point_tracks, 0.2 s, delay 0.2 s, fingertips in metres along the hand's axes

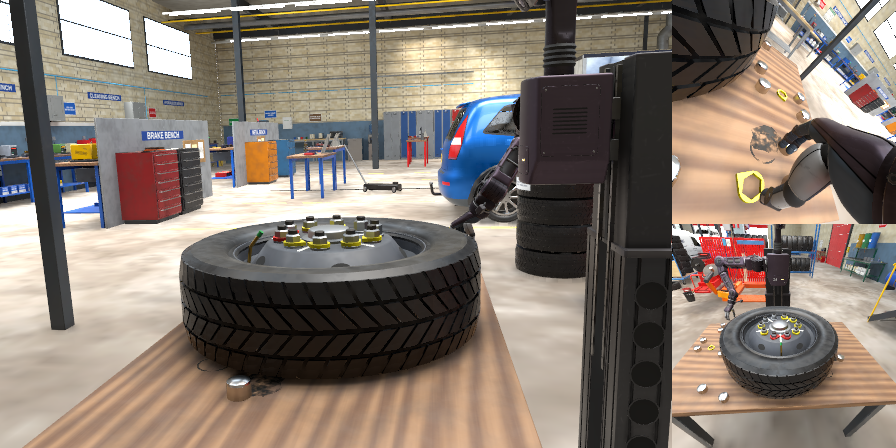R 385 70 1672, 4 99 16, -79 -7 61, 54, tips 13 6 105, 20 73 105, 6 73 105, -8 33 56, -18 33 50. Base. Camera 463, -3 -98 -17
0: (460.1, 207.2, 1.652)
1: (471.4, 247.0, 1.649)
2: (449.0, 244.7, 1.694)
3 thumb: (0.013, 0.006, 0.105)
4 index: (0.020, 0.073, 0.105)
5 middle: (0.006, 0.073, 0.105)
6 ring: (-0.008, 0.033, 0.056)
7 little: (-0.018, 0.033, 0.050)
base: (0.000, 0.000, 0.000)

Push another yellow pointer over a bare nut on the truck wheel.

0: (463.5, 219.0, 1.660)
1: (474.6, 258.6, 1.658)
2: (452.3, 255.8, 1.703)
